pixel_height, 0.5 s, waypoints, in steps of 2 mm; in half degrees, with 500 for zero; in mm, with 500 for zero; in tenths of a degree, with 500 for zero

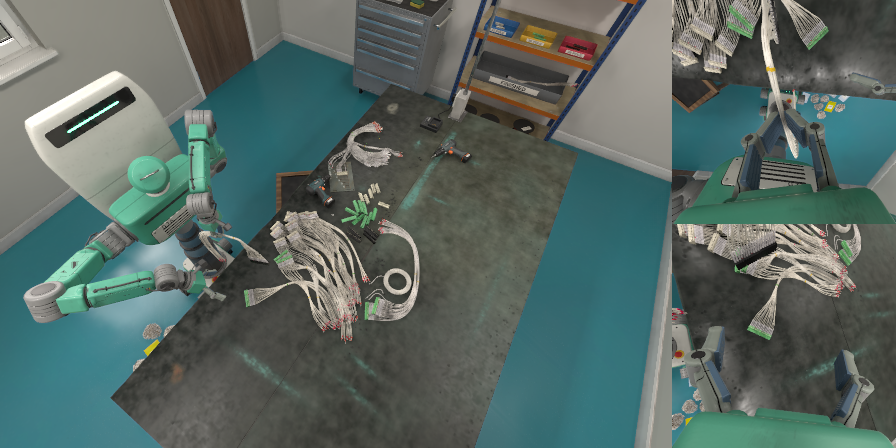R -468 1261 521, 61 77 19, 48 -16 -86, 116. L -474 1164 701, 1 100 4, -26 4 -96, 5. Base. Camera 2312, 0 84 54, 100 1 0

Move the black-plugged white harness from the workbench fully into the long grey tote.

R219284526500500500500 L219232574500500500495 B440546481
